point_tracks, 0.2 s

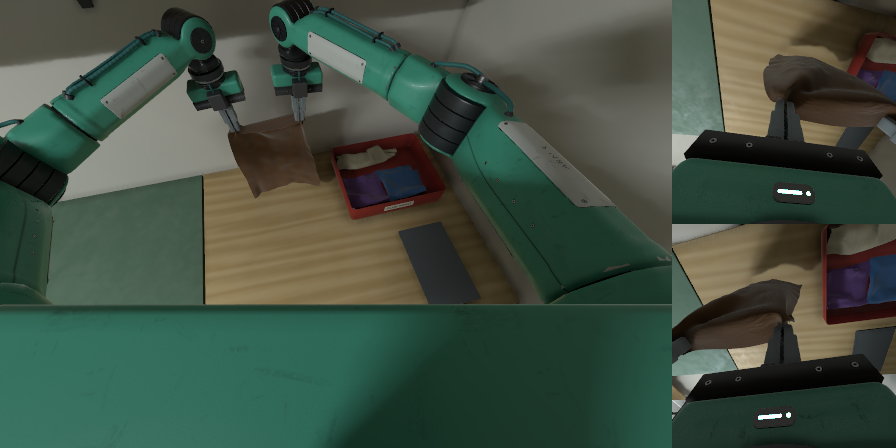R -97 -287 693, -7 51 86, 97 -18 18, 3. L -260 -251 674, 7 49 87, 97 -25 7, 2. Base. Head 0 60. Camera 816, 0 -50 -87
0: (295.5, 67.3, 0.590)
1: (293.9, 114.1, 0.691)
2: (302.4, 113.2, 0.695)
10: (210.7, 79.4, 0.570)
11: (237.5, 123.6, 0.675)
12: (228.8, 125.6, 0.673)
base: (0.000, 0.000, 0.000)
head: (-0.001, 1.046)

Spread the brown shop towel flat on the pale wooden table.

0: (296.5, 76.4, 0.605)
1: (294.6, 120.8, 0.706)
2: (303.4, 119.8, 0.710)
10: (214.2, 88.9, 0.584)
11: (239.6, 130.7, 0.690)
12: (231.5, 132.5, 0.688)
head: (0.001, 1.046)
